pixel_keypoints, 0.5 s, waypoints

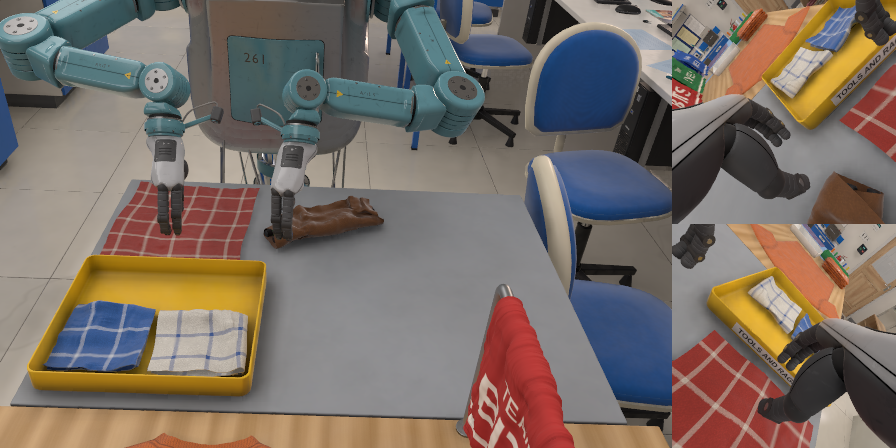R -275 -13 1069, -5 83 56, 8 56 -83, 52, tips 15 13 124, 21 80 125, 4 80 126. L -87 -4 1072, -5 83 56, 9 -55 83, 51, tips 15 -14 124, 21 -80 125, 4 -80 125. Base. Camera 685, 5 -83 -56

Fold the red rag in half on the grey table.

R334394500344469502338506498t500500500i500500500m500500500 L449403500452477502445512498t500500500i500500500m500500500 B435432499
